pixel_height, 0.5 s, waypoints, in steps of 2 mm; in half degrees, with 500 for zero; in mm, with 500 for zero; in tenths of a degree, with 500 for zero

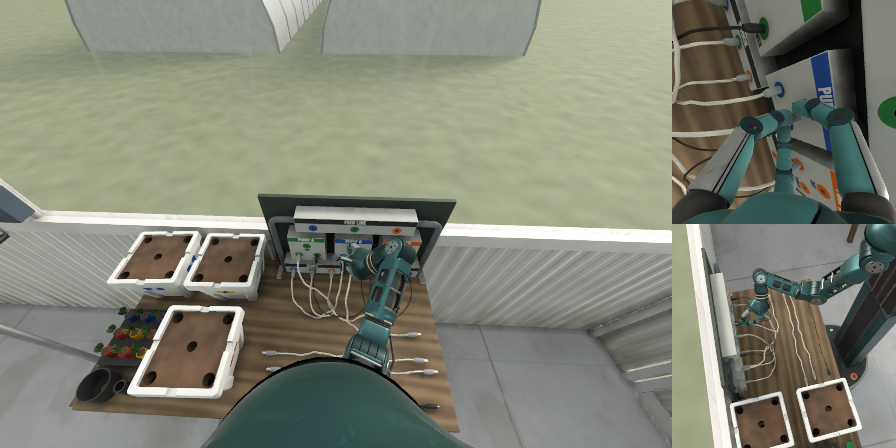R 54 686 461, -26 70 67, 70 -33 63, 15, tips 0 3 152, 17 10 153, -21 12 156. Base. Camera 1694, 0 74 67, 100 0 0

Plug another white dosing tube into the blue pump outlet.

R349264511504519500499t500516489i500500500m530486484
